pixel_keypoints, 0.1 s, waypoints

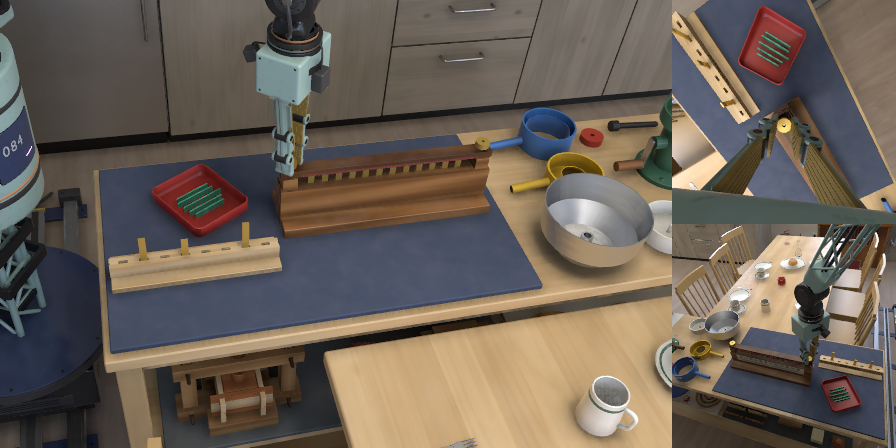R -84 -122 1438, -7 71 70, 42 -61 67, 25. Base. Camera 1081, 8 -72 -69

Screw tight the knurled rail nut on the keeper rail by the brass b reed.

R455318500448401507457395494 B500500500
